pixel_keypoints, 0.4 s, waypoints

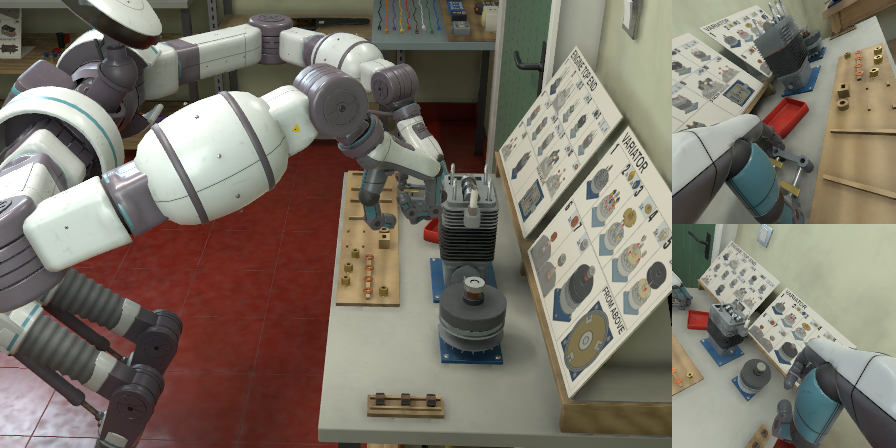R 99 4 1227, 2 87 49, 96 -16 24, 8, tips 24 38 133, 26 79 135, 8 54 93. L 191 -73 1901, 1 87 50, -63 -38 68, 93, tips 21 -2 154, 31 -119 154, 5 -113 155. Base. Camera 896, -1 -87 -49

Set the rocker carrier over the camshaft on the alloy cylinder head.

R568392500556505500575500500t500500500i500500500m501500500 L591299445572366445605388448t501478501i499518501m501504500
